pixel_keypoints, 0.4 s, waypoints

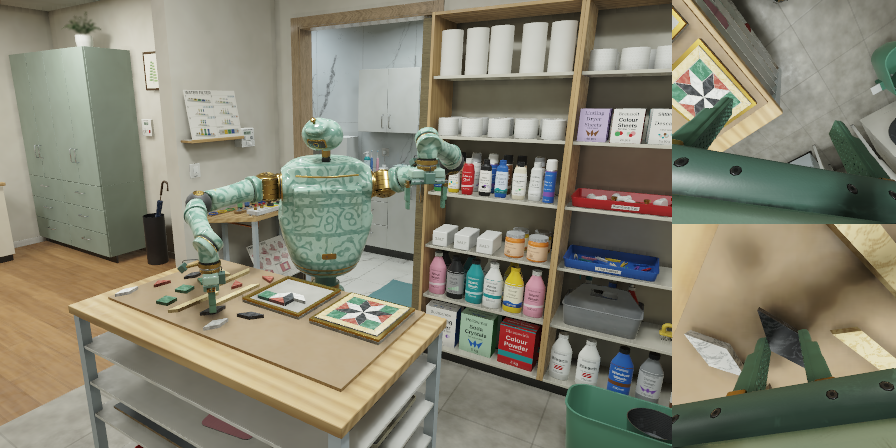R -395 264 1492, 0 97 26, -26 -25 93, 33. L 298 -64 1554, 1 97 26, 99 -4 12, 110. Base. Camera 1555, 0 -97 -26

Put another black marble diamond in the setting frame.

R387550512389605514391598509 L589417500
